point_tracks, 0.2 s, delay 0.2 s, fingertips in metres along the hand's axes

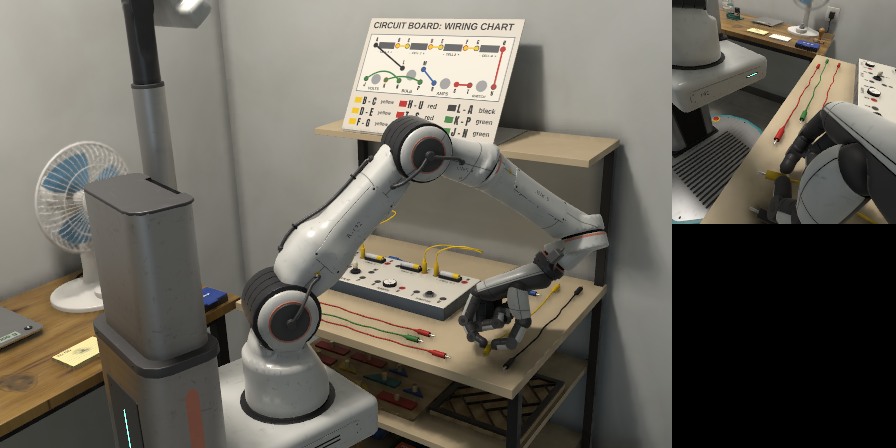R 305 251 1461, -19 98 -4, -84 -15 52, 0, tips 25 53 154, 26 80 157, 9 64 90, -14 61 80, -31 59 73. Camera 1519, -5 -94 -34
0: (498.9, 289.7, 1.465)
1: (492.7, 350.0, 1.455)
2: (483.1, 347.7, 1.466)
3 thumb: (0.025, 0.053, 0.154)
4 index: (0.026, 0.080, 0.157)
5 middle: (0.009, 0.064, 0.090)
6 ring: (-0.014, 0.061, 0.080)
7 little: (-0.031, 0.059, 0.073)

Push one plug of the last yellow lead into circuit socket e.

0: (499.0, 287.7, 1.463)
1: (492.6, 348.0, 1.454)
2: (483.1, 345.7, 1.464)
3 thumb: (0.026, 0.056, 0.153)
4 index: (0.027, 0.077, 0.155)
5 middle: (0.009, 0.063, 0.092)
6 ring: (-0.014, 0.060, 0.081)
7 little: (-0.030, 0.059, 0.074)
